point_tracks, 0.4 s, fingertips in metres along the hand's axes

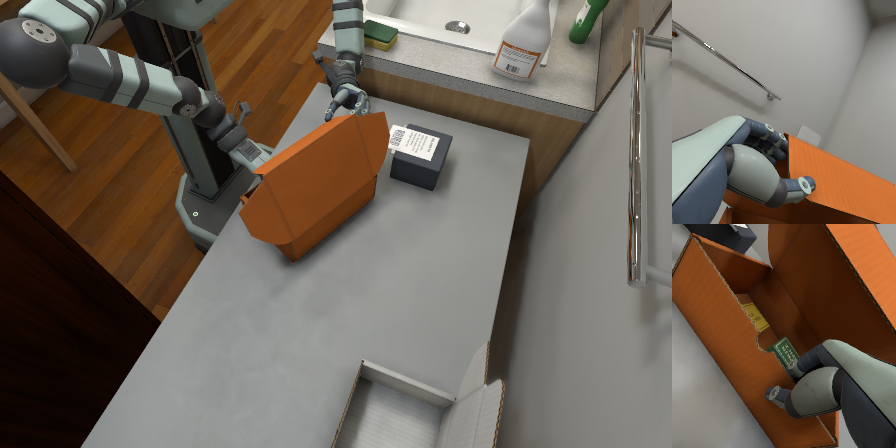R -145 -88 906, 13 61 78, 80 40 -45, 0, tips 14 34 104, 18 44 106, 3 43 104, -10 42 102. L 8 -211 822, -45 76 -48, -82 -13 55, 36, tips 17 -16 104, 17 -66 106, 4 -63 105, -10 -65 102. Base. Camera 773, 0 -54 -84
0: (254.1, 141.4, 0.812)
1: (266.2, 181.5, 0.910)
2: (272.8, 184.7, 0.901)
3 thumb: (0.014, 0.034, 0.104)
4 index: (0.018, 0.044, 0.106)
5 middle: (0.003, 0.043, 0.104)
6 ring: (-0.010, 0.042, 0.102)
10: (363.6, 82.7, 0.879)
11: (327.6, 118.1, 0.837)
12: (350.6, 117.9, 0.806)
13 thumb: (0.017, -0.016, 0.104)
14 index: (0.017, -0.066, 0.106)
15 middle: (0.004, -0.063, 0.105)
16 ring: (-0.010, -0.065, 0.102)
base: (0.000, 0.000, 0.000)

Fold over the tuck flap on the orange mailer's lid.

0: (254.0, 141.2, 0.812)
1: (266.2, 181.3, 0.910)
2: (272.8, 184.5, 0.901)
3 thumb: (0.016, 0.059, 0.090)
4 index: (0.015, 0.023, 0.096)
5 middle: (0.004, 0.037, 0.101)
6 ring: (-0.010, 0.039, 0.101)
10: (366.2, 79.7, 0.865)
11: (321.9, 107.7, 0.822)
12: (349.5, 119.0, 0.801)
13 thumb: (0.009, -0.010, 0.104)
14 index: (0.018, -0.067, 0.106)
15 middle: (0.004, -0.068, 0.105)
16 ring: (-0.010, -0.067, 0.102)
